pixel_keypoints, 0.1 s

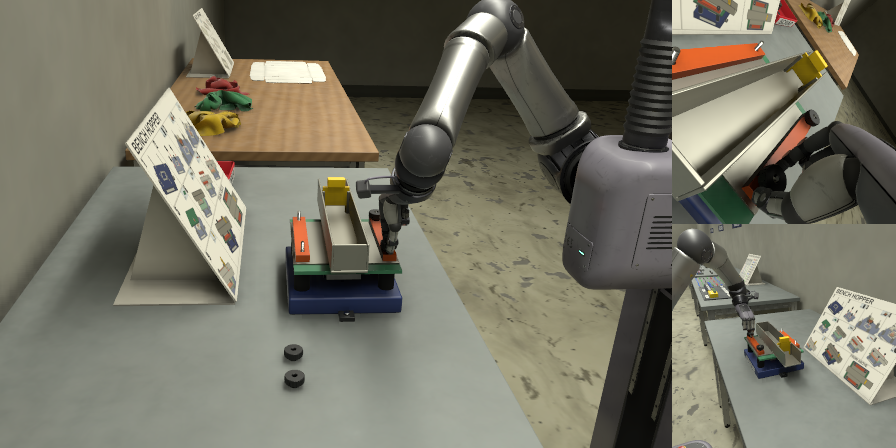R 84 29 1024, -4 93 38, -18 -38 91, 12, tips 16 23 104, 12 58 105, 6 37 53, -9 36 47. Base. Camera 522, 4 -92 -38

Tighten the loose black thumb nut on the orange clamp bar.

R558413499561528500546516498t500497500i500502500m500500500r500499500 B500500500
